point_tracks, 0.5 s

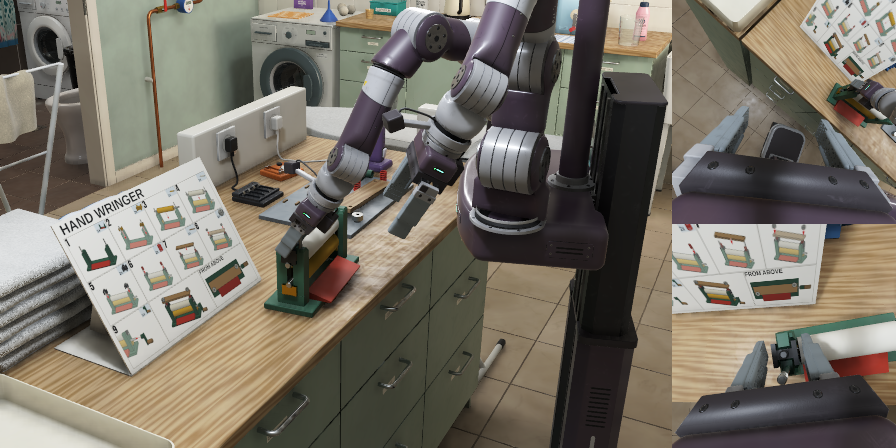R -92 39 1617, -51 68 52, 36 -37 85, 48. L 92 -22 1223, -47 74 48, -1 -55 84, 94. Base. Camera 836, 0 -92 -40
0: (319.0, 200.8, 1.555)
1: (281.6, 249.5, 1.588)
2: (295.7, 236.0, 1.646)
10: (438.4, 146.2, 1.166)
11: (393.3, 189.3, 1.271)
12: (399.2, 229.5, 1.176)
base: (0.000, 0.000, 0.000)

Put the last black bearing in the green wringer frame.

0: (328.5, 186.4, 1.535)
1: (290.3, 236.0, 1.568)
2: (304.3, 222.9, 1.627)
